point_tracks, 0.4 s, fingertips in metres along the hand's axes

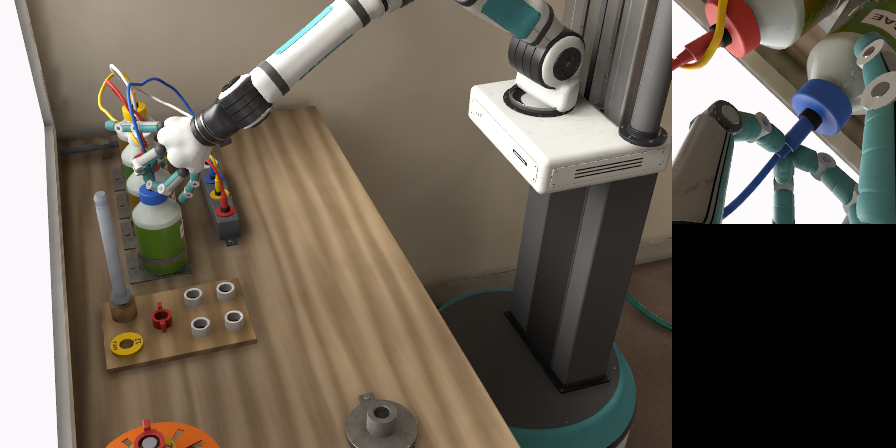R -339 -90 1473, -77 43 47, -14 61 -78, 4, tips 0 -12 132, 89 -29 145, 6 10 132, -4 5 130, -96 -31 143. Base. Camera 998, 0 -81 -59
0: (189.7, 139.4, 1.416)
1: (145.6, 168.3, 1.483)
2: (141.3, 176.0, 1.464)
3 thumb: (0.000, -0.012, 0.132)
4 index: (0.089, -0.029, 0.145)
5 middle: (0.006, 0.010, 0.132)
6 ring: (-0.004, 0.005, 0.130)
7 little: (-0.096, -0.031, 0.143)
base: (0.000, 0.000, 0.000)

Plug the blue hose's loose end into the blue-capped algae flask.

0: (189.8, 139.1, 1.416)
1: (146.9, 165.9, 1.488)
2: (140.1, 178.1, 1.457)
3 thumb: (0.000, -0.019, 0.130)
4 index: (0.095, -0.031, 0.141)
5 middle: (0.013, 0.017, 0.138)
6 ring: (-0.007, 0.009, 0.130)
7 little: (-0.092, -0.030, 0.145)
base: (0.000, 0.000, -0.001)
